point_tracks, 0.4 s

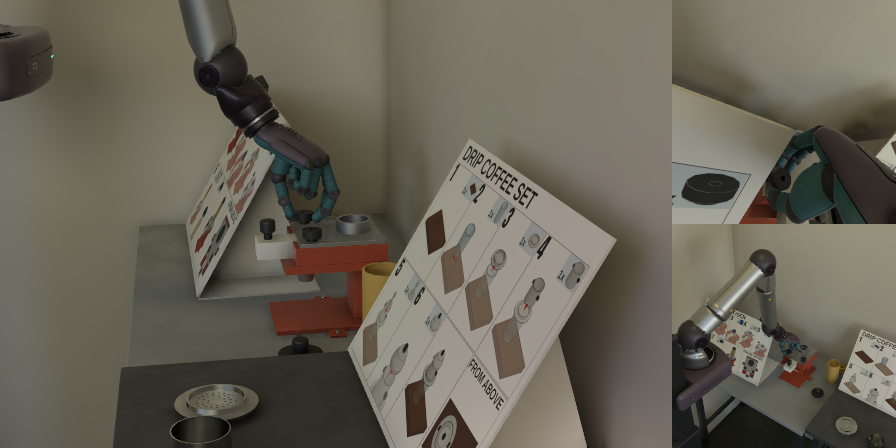R -47 -19 1512, 1 96 27, 98 4 -19, 26, tips 16 26 124, 24 67 125, 6 67 125, -10 43 56, -22 42 51. Base. Camera 509, -1 -96 -28
0: (301.5, 128.9, 1.479)
1: (287.8, 209.2, 1.516)
2: (318.6, 210.4, 1.508)
3: (0.016, 0.026, 0.124)
4: (0.024, 0.067, 0.125)
5: (0.006, 0.067, 0.125)
6: (-0.010, 0.043, 0.056)
7: (-0.022, 0.042, 0.051)
base: (0.000, 0.000, 0.000)

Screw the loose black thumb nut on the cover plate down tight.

0: (301.1, 129.8, 1.480)
1: (287.6, 213.1, 1.501)
2: (316.3, 208.0, 1.527)
3: (0.016, 0.025, 0.124)
4: (0.024, 0.068, 0.125)
5: (0.006, 0.068, 0.125)
6: (-0.010, 0.041, 0.062)
7: (-0.021, 0.040, 0.055)
